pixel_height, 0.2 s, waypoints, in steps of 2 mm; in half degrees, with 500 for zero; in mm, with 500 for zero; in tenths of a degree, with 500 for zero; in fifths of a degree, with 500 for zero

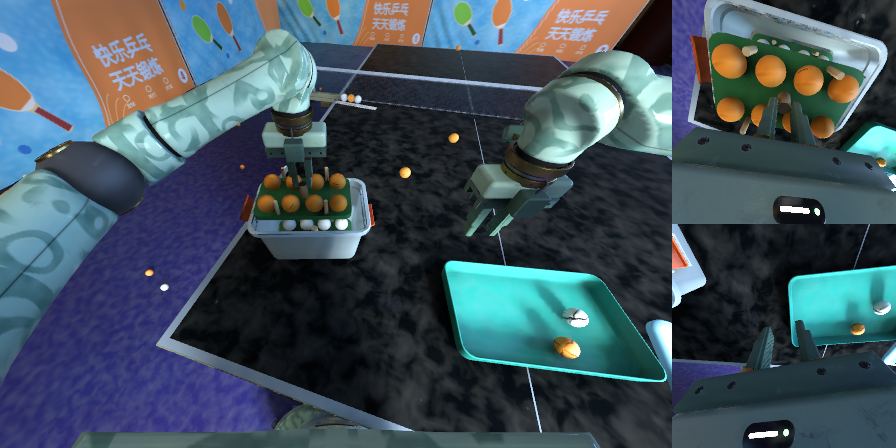R 258 310 251, -1 100 1, 100 1 2, 32. L -74 315 387, 0 100 -1, 100 0 2, 19. Base. Head 0 50. Camera 1300, 0 77 64, 100 0 0

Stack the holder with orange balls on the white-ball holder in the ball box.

R480227494500500500500 L307178492501500499481 B500500500
